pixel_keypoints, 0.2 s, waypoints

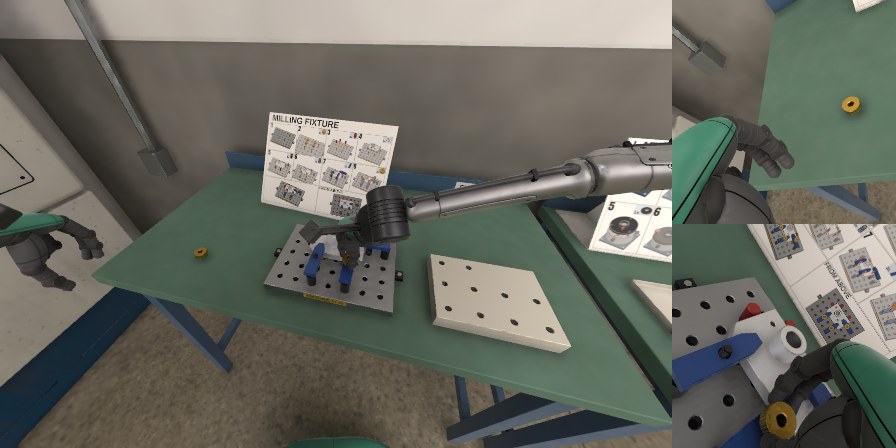R 28 74 498, -1 76 65, -23 -63 74, 23, tips 15 28 124, 24 65 125, 6 67 125, -10 43 56, -22 41 51. L -431 72 375, 0 75 66, 20 65 -74, 50, tips 15 -15 125, 23 -79 126, 6 -79 125, -10 -40 66, -21 -39 60. Base. Head -2 35. Camera 472, 0 -75 -66

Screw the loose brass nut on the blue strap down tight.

R514484504511555517514541494t502527491i497486495m500488496r500501500l501499501 L175478501231587506255542496t500500500i500500500m500499500r500500500l500500500 B500500500
